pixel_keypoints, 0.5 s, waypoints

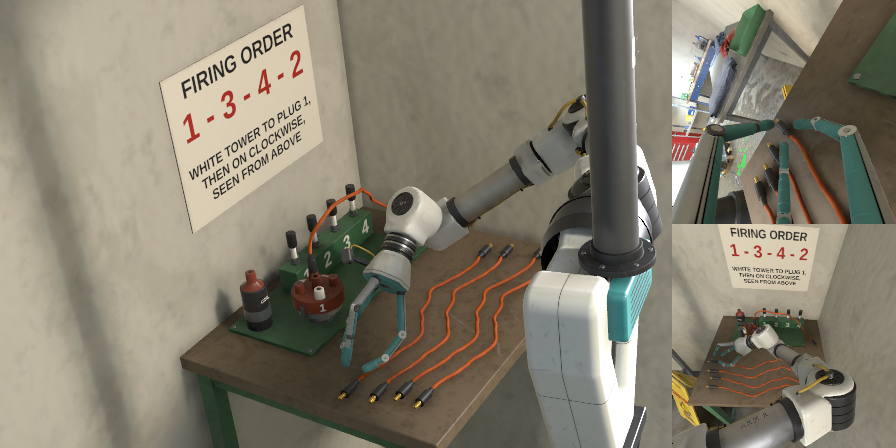R 31 237 1817, -38 89 -27, 43 43 79, 34, tips 0 -23 200, 20 12 200, -20 12 200. Base. Camera 1125, -13 -87 -48

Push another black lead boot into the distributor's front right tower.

R544618501512703501523717499t500499500i500500500m500500500 B500500500
